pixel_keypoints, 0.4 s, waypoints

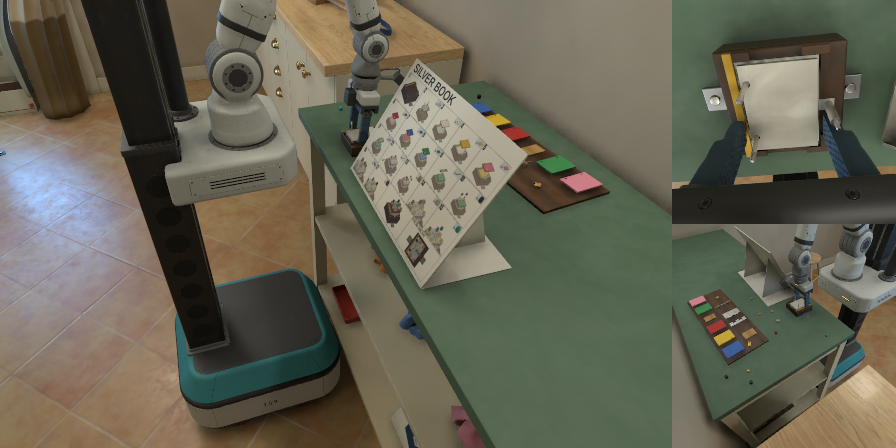R 57 -245 1237, -11 78 61, 30 61 -73, 63. Base. Camera 1506, -1 -77 -64

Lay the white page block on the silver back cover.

R527288495514343497527367493
